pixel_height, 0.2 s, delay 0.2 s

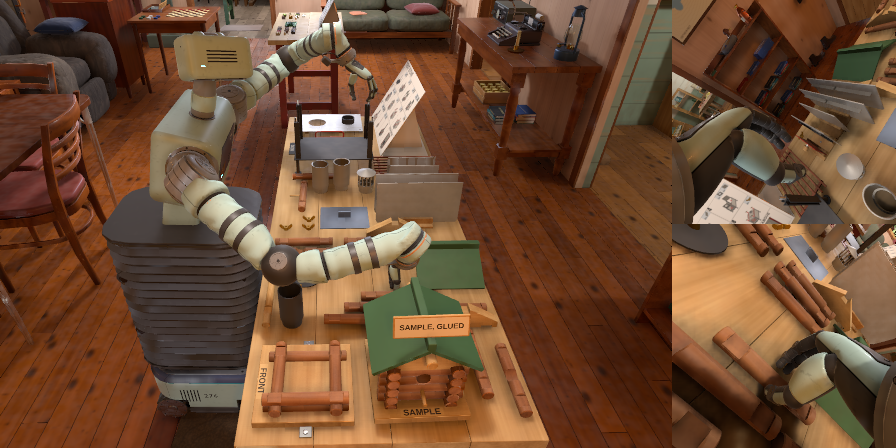R 149 804 852, 1 97 -22, -2 22 97, 26, tips 13 21 104, 17 59 105, 3 60 105. L 79 506 1410, 0 100 0, -97 0 26, 33, tips 13 -17 105, 18 -62 105, 4 -62 105. Base. Camera 836, 0 58 82, 100 0 0

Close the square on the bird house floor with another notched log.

R394292018500500500502t500498501i500501501m500500501 L360097330500500500501t500501499i500500500m500500500 B500500500
